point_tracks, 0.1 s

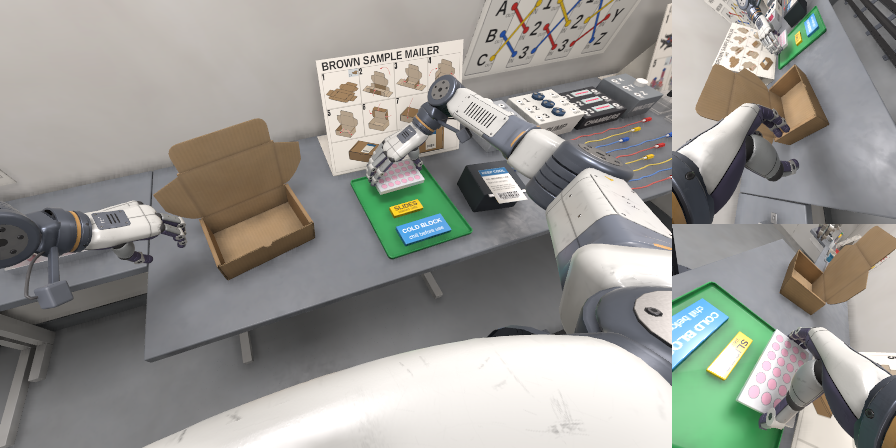R 160 -130 766, 0 57 82, -93 30 -21, 96, tips 16 -24 116, 21 115 119, 4 114 121, -12 114 118, -28 106 101. L -327 47 537, -6 43 90, -78 55 -31, 45, tips 15 -17 125, 24 -77 125, 6 -77 125, -10 -40 66, -22 -39 60. Base. Head -19 55. Camera 613, 0 -58 -82
0: (403.2, 138.1, 0.668)
1: (413.2, 169.0, 0.778)
2: (375.0, 180.3, 0.754)
3: (0.016, -0.024, 0.116)
4: (0.021, 0.115, 0.119)
5: (0.004, 0.114, 0.121)
6: (-0.012, 0.114, 0.118)
7: (-0.028, 0.106, 0.101)
10: (122.9, 220.1, 0.429)
11: (144.5, 258.0, 0.527)
12: (178.0, 238.1, 0.548)
13: (0.015, -0.017, 0.125)
14: (0.024, -0.077, 0.125)
15: (0.006, -0.077, 0.125)
16: (-0.010, -0.040, 0.066)
17: (-0.022, -0.039, 0.060)
base: (0.000, 0.000, 0.000)
head: (-0.323, 0.957)

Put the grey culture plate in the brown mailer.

0: (387.8, 137.6, 0.636)
1: (400.3, 169.6, 0.747)
2: (360.4, 182.1, 0.722)
3: (0.011, -0.022, 0.116)
4: (0.021, 0.103, 0.123)
5: (0.004, 0.107, 0.123)
6: (-0.012, 0.108, 0.120)
7: (-0.028, 0.106, 0.100)
10: (123.0, 220.2, 0.429)
11: (144.5, 258.1, 0.527)
12: (178.1, 238.1, 0.548)
17: (-0.021, -0.039, 0.060)
